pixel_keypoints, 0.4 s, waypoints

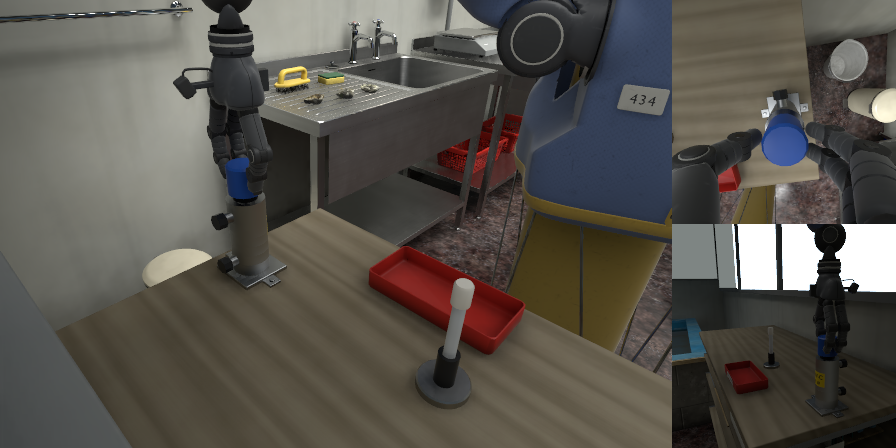R -145 -83 690, -2 86 51, -56 -43 71, 55, tips 0 -40 176, 15 37 178, -15 38 178. Base. Camera 474, 2 -86 -51

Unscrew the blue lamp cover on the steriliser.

R401307500398436487418407510t500498500i500504500m500504500 B500500500
